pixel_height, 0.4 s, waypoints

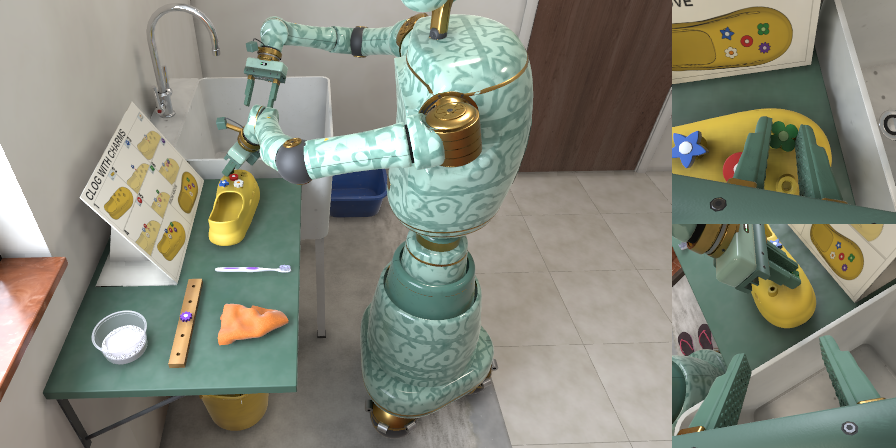R -216 726 1395, -21 74 -64, -95 0 31, 60. L -290 844 1242, -54 82 21, 36 -1 93, 22. Base. Camera 939, 0 64 77, 100 0 0

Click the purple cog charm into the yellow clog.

R258103213 L229168093500500500515
